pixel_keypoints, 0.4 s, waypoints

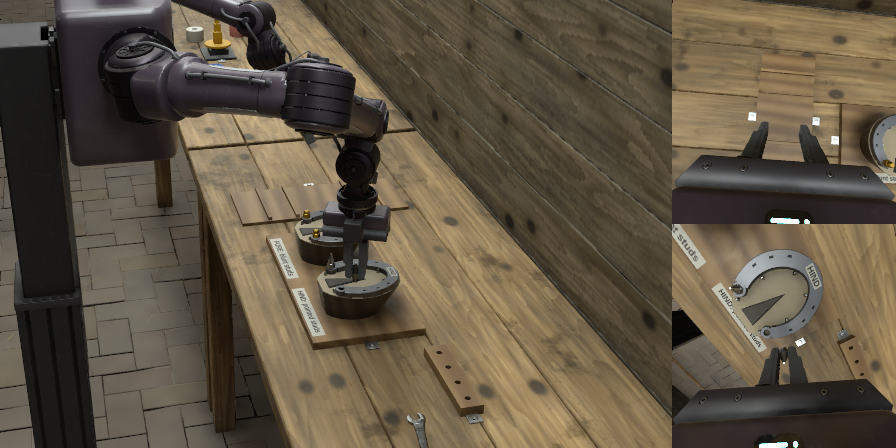R 34 81 1821, -1 89 45, 98 9 -16, 12. L -64 -199 2288, 40 77 50, 25 44 -86, 44. Camera 1029, 2 -89 -45

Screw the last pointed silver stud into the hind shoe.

R507482518500571517511571519 L447297500
